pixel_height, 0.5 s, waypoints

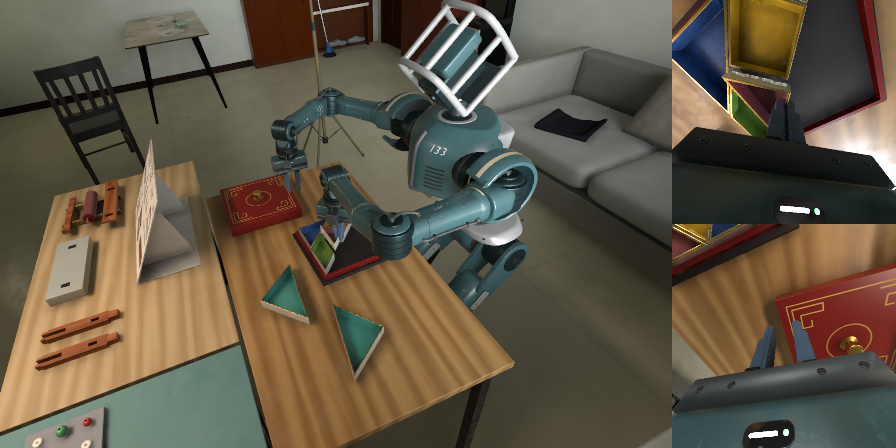R -204 743 1126, 0 100 -1, -94 0 -33, 24. L -52 788 911, 0 100 0, 94 0 -33, 2. Base. Camera 858, -5 63 77, 100 8 0

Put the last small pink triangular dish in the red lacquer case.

R293186115 L339241043501499500498 B500500500
